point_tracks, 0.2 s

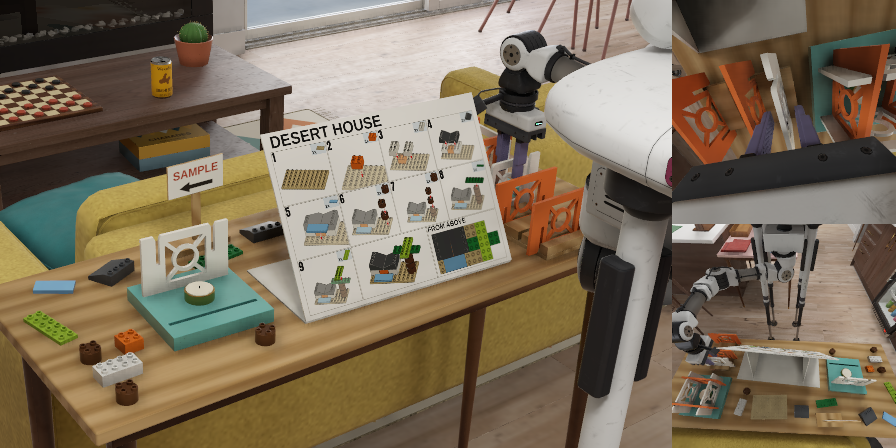R 319 -103 2062, -4 89 45, -59 -38 71, 30. Camera 933, 4 -89 -45
0: (516.0, 105.5, 2.008)
1: (518.2, 171.6, 2.044)
2: (498.9, 162.1, 2.080)

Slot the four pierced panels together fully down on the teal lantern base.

0: (515.6, 109.4, 2.011)
1: (511.9, 172.4, 2.058)
2: (504.1, 168.6, 2.072)
